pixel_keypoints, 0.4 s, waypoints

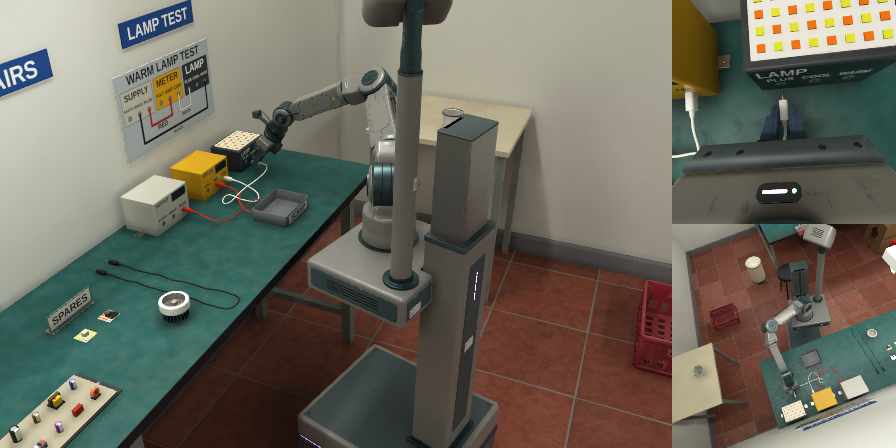R -273 -221 2278, -49 61 62, 42 -46 78, 11. Base. Camera 1008, -1 -86 -51

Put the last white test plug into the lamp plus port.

R435369501419406503421403499 B500500500
